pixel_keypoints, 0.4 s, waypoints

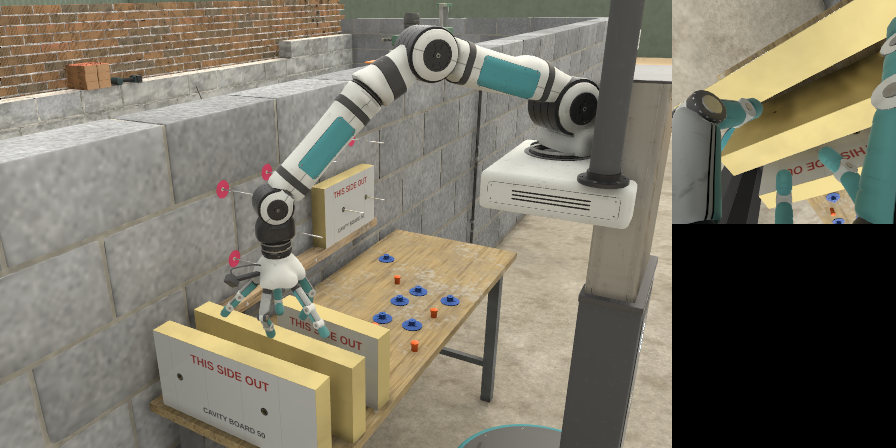R -110 196 1218, 4 93 36, 40 -34 85, 76, tips 0 -46 146, 113 -37 129, 27 37 147, -27 37 147, -113 -37 129. Base. Camera 882, -2 -94 -35

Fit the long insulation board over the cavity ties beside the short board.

R434587459421687458453652461t500500500i499500501m500500499r500500499l500500500
